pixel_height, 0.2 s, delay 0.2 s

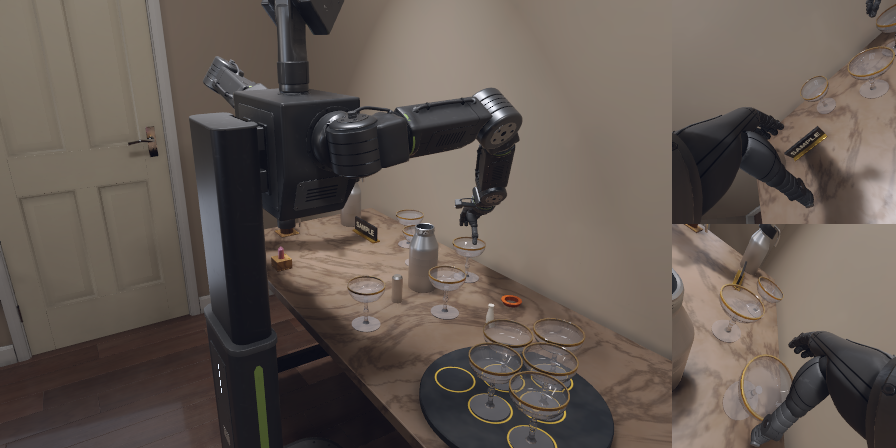R 368 532 1310, 0 100 7, -3 -7 100, 81, tips 13 -20 98, 18 100 98, 3 100 99, -11 100 97, -24 97 79. L 4 443 1568, 0 100 0, -87 0 -49, 81, tips 13 10 103, 18 -89 104, 3 -90 105, -11 -90 102, -24 -88 86. Base. Camera 675, -1 35 94, 100 2 0

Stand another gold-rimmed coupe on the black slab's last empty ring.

R466234137501496500500t500499500i500501500m500501500r500500500l500501499 L338180232 B500500500
